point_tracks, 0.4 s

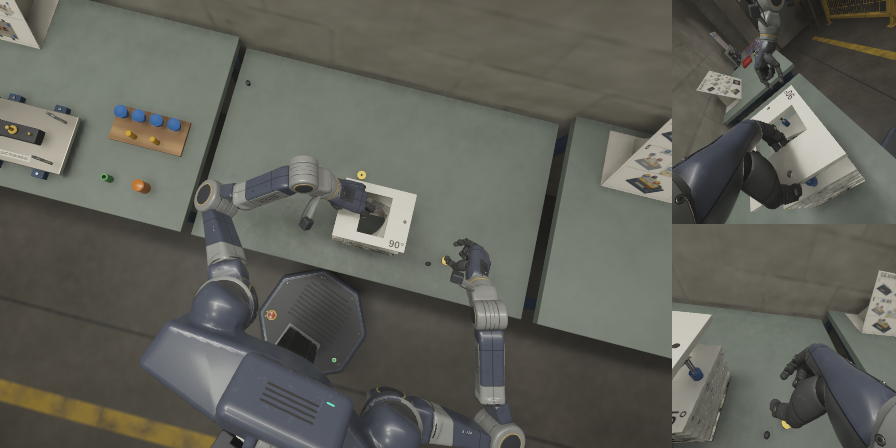R 328 77 1051, -36 -14 92, 57 -81 10, 19, tips 15 23 124, 15 70 126, 6 44 74, -10 40 66, -22 39 59. L 39 -42 1026, 2 12 99, -97 -24 5, 56, tips 15 -11 124, 24 -82 125, 6 -82 125, -10 -43 56, -22 -42 51. Base. Camera 1278, 0 -11 -99
0: (482.9, 260.4, 0.940)
1: (448.2, 256.3, 1.049)
2: (455.9, 244.8, 1.053)
3: (0.015, 0.023, 0.124)
4: (0.015, 0.070, 0.126)
5: (0.006, 0.044, 0.074)
6: (-0.010, 0.040, 0.066)
7: (-0.022, 0.039, 0.059)
10: (350.4, 199.7, 0.907)
11: (336.0, 204.3, 1.028)
12: (362.9, 211.0, 1.024)
13: (0.015, -0.011, 0.124)
14: (0.024, -0.082, 0.125)
15: (0.006, -0.082, 0.125)
16: (-0.010, -0.043, 0.056)
17: (-0.022, -0.042, 0.051)
base: (0.000, 0.000, 0.000)

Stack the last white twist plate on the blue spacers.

0: (483.0, 260.6, 0.940)
1: (448.4, 256.4, 1.049)
2: (456.0, 244.9, 1.053)
4: (0.016, 0.069, 0.126)
7: (-0.021, 0.039, 0.059)
10: (349.9, 200.2, 0.913)
11: (338.6, 205.4, 1.034)
12: (360.1, 210.8, 1.030)
13: (0.016, -0.043, 0.117)
14: (0.022, -0.065, 0.123)
15: (0.007, -0.064, 0.121)
17: (-0.021, -0.041, 0.052)
